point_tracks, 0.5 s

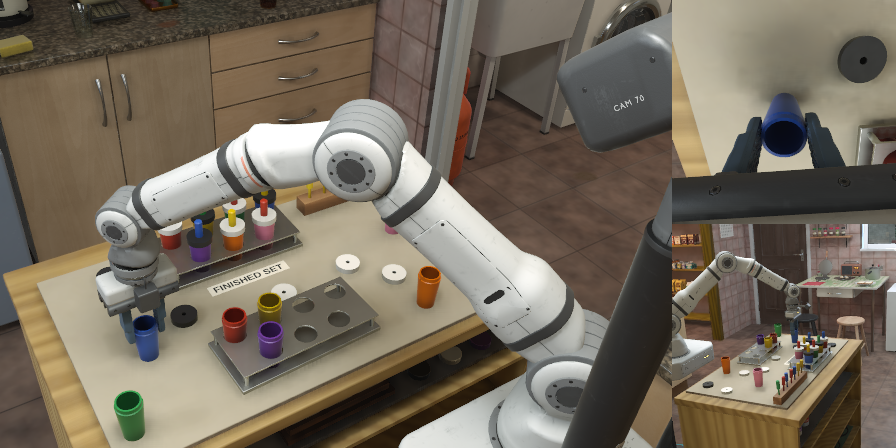R -305 167 1153, -5 79 61, 82 -31 48, 39. Base. Camera 1815, 5 -79 -61
0: (135.2, 271.1, 1.080)
1: (126.2, 334.8, 1.139)
2: (161.2, 320.8, 1.166)
base: (0.000, 0.000, 0.000)

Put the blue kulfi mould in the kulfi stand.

0: (138.4, 249.7, 1.058)
1: (131.0, 314.9, 1.119)
2: (162.6, 302.6, 1.144)
